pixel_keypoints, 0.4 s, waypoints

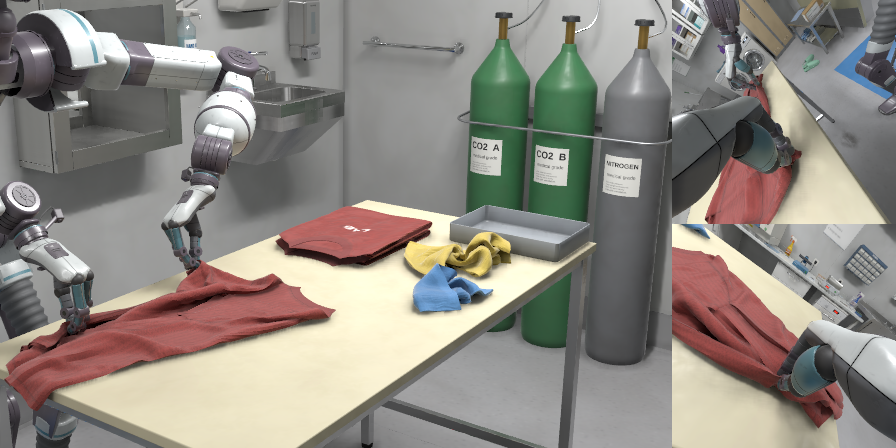R -503 189 1853, 7 97 24, 80 9 -59, 0, tips 18 49 154, 26 66 155, 6 65 154. L -326 84 2164, 21 97 14, 59 -24 77, 0, tips 20 -49 153, 32 -60 154, 6 -63 154. Base. Camera 764, 0 -96 -29

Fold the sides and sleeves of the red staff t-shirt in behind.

R233555500231640506252647493t503477500i504523500m500524500 L344477500360551501352557499t504472489i497517492m501509496
